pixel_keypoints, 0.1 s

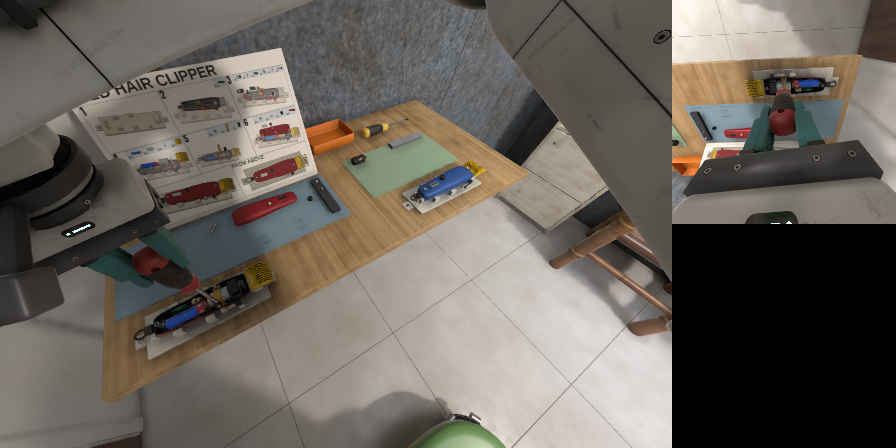R -210 47 270, -2 56 83, -79 50 -35, 31. Base. Head -28 54. Camera 1303, 0 -58 -81

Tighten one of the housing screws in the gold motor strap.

R231465522347546505306572524 B500500500
